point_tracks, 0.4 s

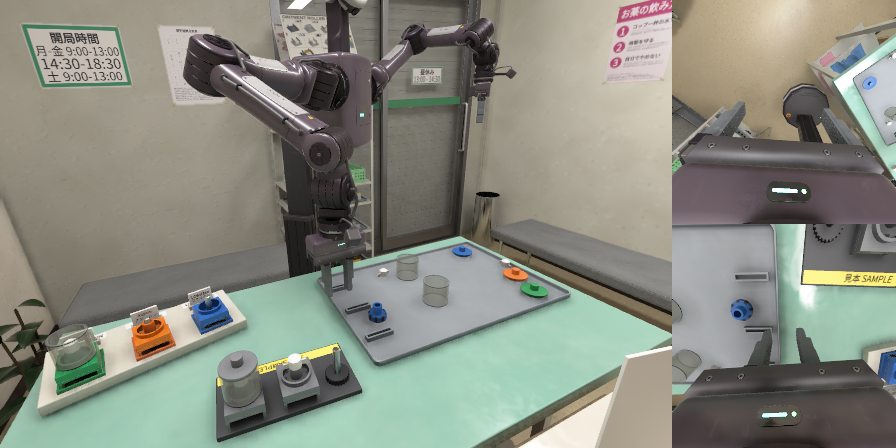R 5 131 673, 5 94 35, -89 20 -40, 35. L 525 -386 1179, 5 94 35, -38 34 -86, 110. Base. Camera 452, -5 -94 -35
0: (334.4, 232.7, 0.631)
1: (348.9, 282.4, 0.684)
2: (325.6, 289.6, 0.662)
10: (482.2, 81.8, 1.137)
11: (478.7, 118.6, 1.123)
12: (478.4, 116.5, 1.235)
base: (0.000, 0.000, 0.000)

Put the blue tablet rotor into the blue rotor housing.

0: (371.3, 235.6, 0.647)
1: (382.8, 283.9, 0.700)
2: (361.1, 291.0, 0.678)
10: (482.3, 82.0, 1.137)
11: (478.7, 118.8, 1.123)
12: (478.4, 116.7, 1.235)
